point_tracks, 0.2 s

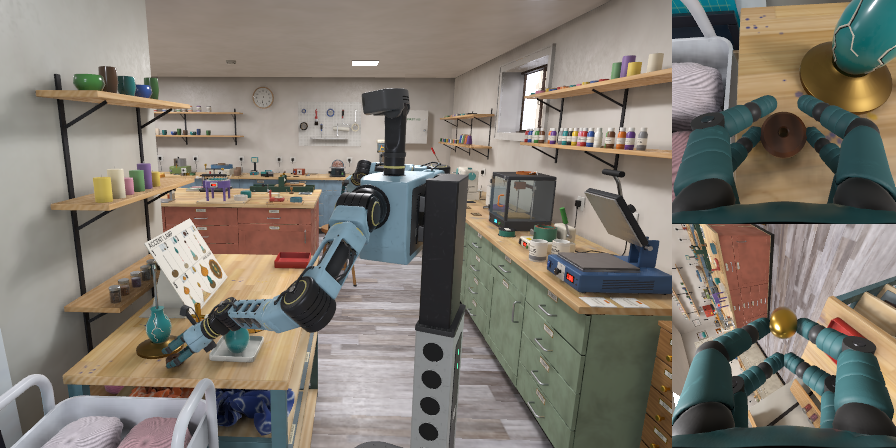R 49 -136 2015, -30 40 87, 12 92 -38, 19, tips 19 -18 131, 19 17 130, -19 6 127, -19 -6 127. L -447 354 1197, -81 54 25, 15 -21 97, 17, tips 19 20 129, 19 -14 127, -19 -29 131, -19 29 131. Base. Camera 1441, 1 -98 -21
0: (354.6, 180.9, 1.911)
1: (345.1, 189.6, 2.023)
2: (346.2, 197.2, 2.008)
3: (0.019, -0.018, 0.131)
4: (0.019, 0.017, 0.130)
5: (-0.019, 0.006, 0.127)
6: (-0.019, -0.006, 0.127)
10: (203.5, 331.4, 1.168)
11: (174.9, 349.0, 1.215)
12: (167.8, 355.8, 1.179)
13: (0.019, 0.020, 0.129)
14: (0.019, -0.014, 0.127)
15: (-0.019, -0.029, 0.131)
16: (-0.019, 0.029, 0.131)
base: (0.000, 0.000, 0.000)

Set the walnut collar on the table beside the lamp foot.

0: (354.6, 180.9, 1.911)
1: (345.3, 191.0, 2.020)
2: (346.0, 195.8, 2.011)
3: (0.019, -0.004, 0.126)
4: (0.018, -0.007, 0.119)
5: (-0.019, -0.004, 0.121)
6: (-0.019, 0.005, 0.122)
10: (203.8, 334.3, 1.170)
11: (175.9, 351.0, 1.221)
12: (167.2, 359.5, 1.176)
13: (0.019, 0.026, 0.130)
14: (0.019, -0.023, 0.130)
15: (-0.019, -0.022, 0.130)
16: (-0.019, 0.022, 0.130)
